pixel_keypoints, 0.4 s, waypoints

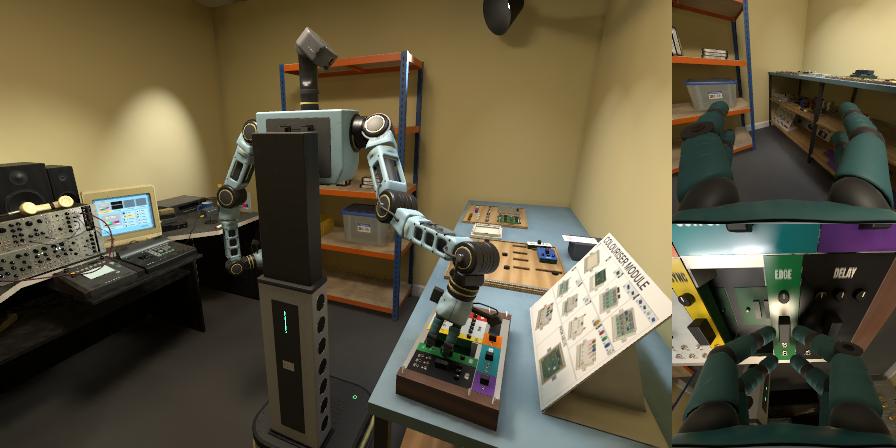R 233 267 764, -21 90 38, -50 23 -84, 16, tips 18 -16 130, 19 17 131, -19 15 131, -19 -15 130. L -242 126 1544, 85 -25 46, 51 20 -84, 112, tips 19 66 131, 19 -66 131, -19 -66 131, -19 66 131. Base. Camera 1401, -2 -96 -28

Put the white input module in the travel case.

R622590487605650492601664484t500499501i500501500m500501500r500499500 L421552500452546500441534500 B500500500
